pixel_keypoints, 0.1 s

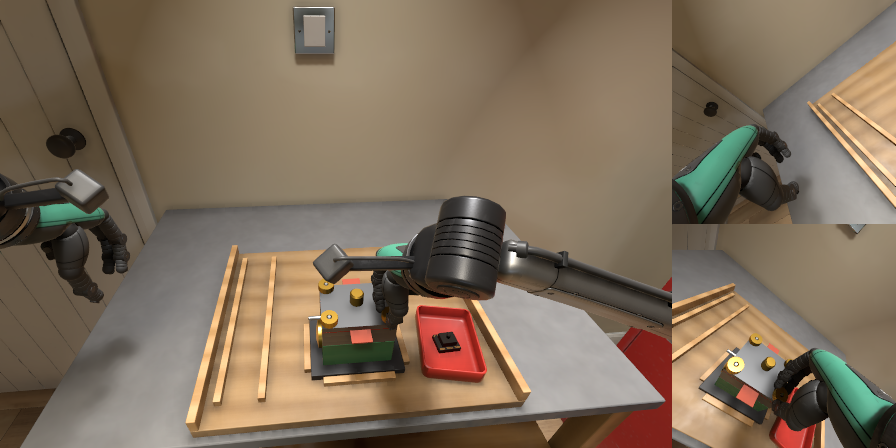R 72 118 450, -1 82 58, -9 -58 81, 13, tips 15 30 124, 24 57 125, 4 60 125, -10 43 56, -22 42 51. L -295 69 421, -1 82 57, 10 57 -82, 35, tips 15 -22 125, 24 -72 126, 7 -72 126, -10 -41 66, -21 -39 59. Base. Camera 485, 1 -82 -57

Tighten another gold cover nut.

R563525501554644497549612505t499499500i501502500m502503500r500499500l501499501 L226456501257604496280555505t500500500i500500500m500500500r500500500l500500499 B500500500
